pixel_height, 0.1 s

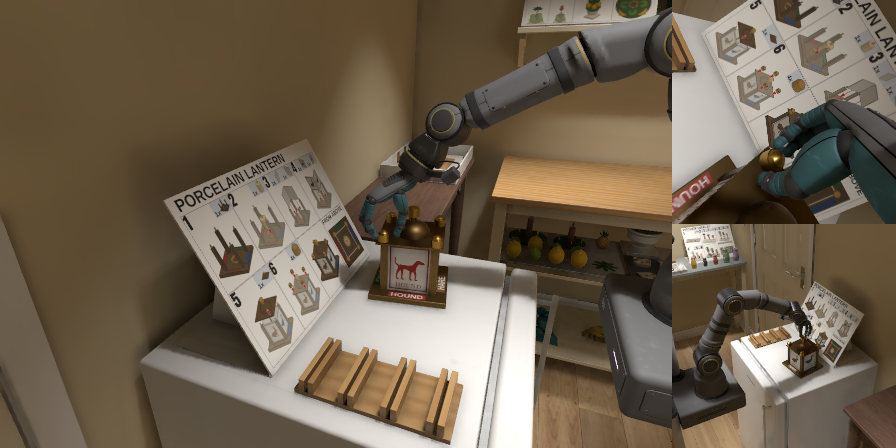R 82 322 700, 2 100 2, -100 1 1, 27, tips 13 19 105, 18 59 105, 3 60 105. Base. Camera 459, -1 40 92, 100 3 0

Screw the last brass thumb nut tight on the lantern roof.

R383230139498438501499t500500500i500500500m500500500 B500500500
